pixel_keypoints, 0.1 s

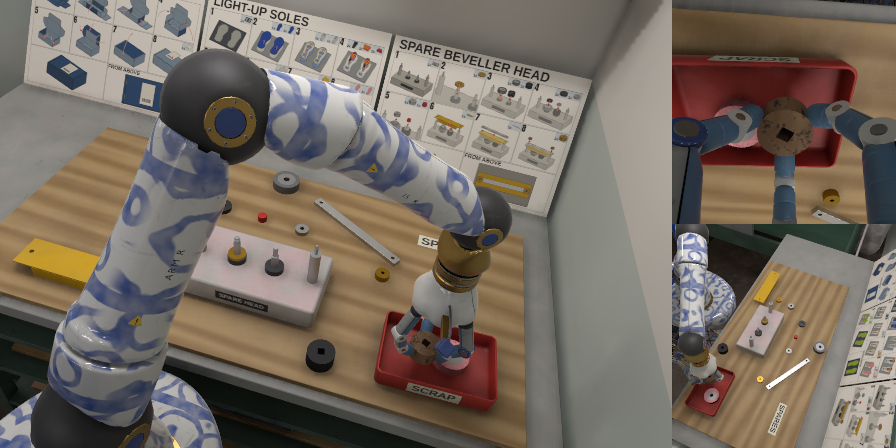R 134 176 784, -13 73 67, -75 -52 42, 38, tips 0 -27 147, 24 14 147, -23 14 146. Base. Camera 721, 13 -73 -67

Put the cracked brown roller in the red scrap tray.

R606613520597700523574675513t500514495i481487491m517491493 B500500500
